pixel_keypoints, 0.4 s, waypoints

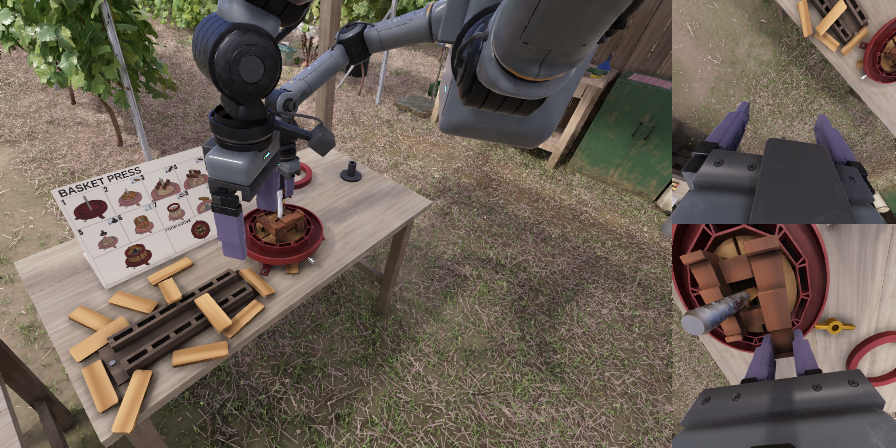R -167 -113 1149, -8 77 64, -69 -50 52, 27. L -113 -1 466, -8 77 63, 23 -60 76, 94. Base. Camera 1610, 8 -77 -63

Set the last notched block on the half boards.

R447413501448462507445458494 L409376500432463500397540501 B500500500
